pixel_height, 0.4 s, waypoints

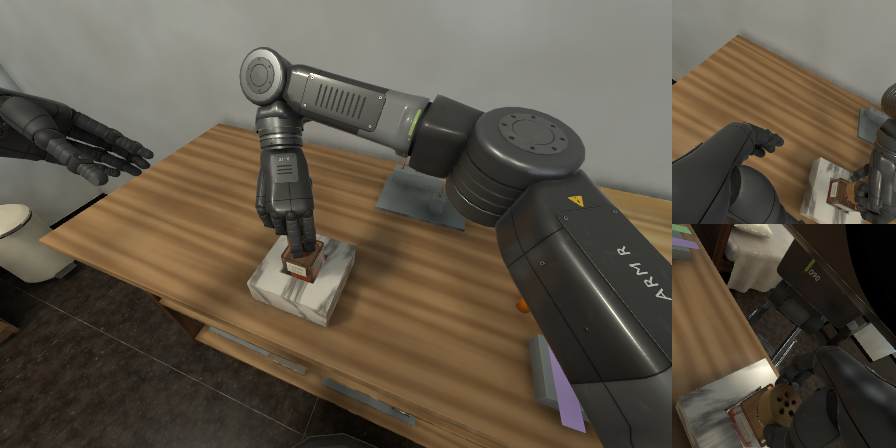R -50 323 284, 0 100 0, 15 0 -99, 40, tips 16 19 124, 24 73 125, 6 74 125, -10 43 56, -22 42 50. L -263 189 280, 76 64 -7, 22 -36 -91, 96, tips 15 12 123, 21 -106 124, 4 -106 125, -13 -107 122, -28 -104 102. Base. Head -4 36. Camera 458, 1 72 69, 100 -1 0

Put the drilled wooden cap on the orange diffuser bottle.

R303235126500500500486t501522495i499489498m500488497r500500500l501499501 L120163269 B500500500
